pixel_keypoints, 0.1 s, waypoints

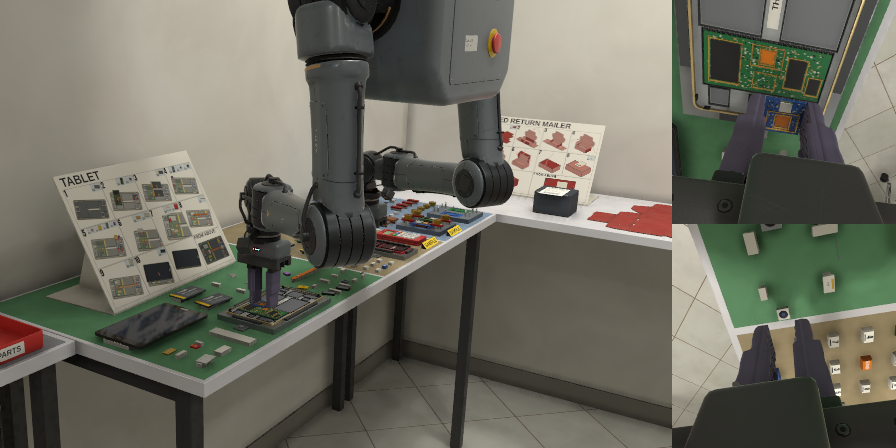R 66 68 1816, -3 97 26, -87 -15 48, 18. L -142 148 1497, -3 97 25, 86 15 -48, 29. Base. Camera 583, 3 -97 -26

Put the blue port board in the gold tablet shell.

R528468500533543500519539500 L446508547455595548437588545 B500500500
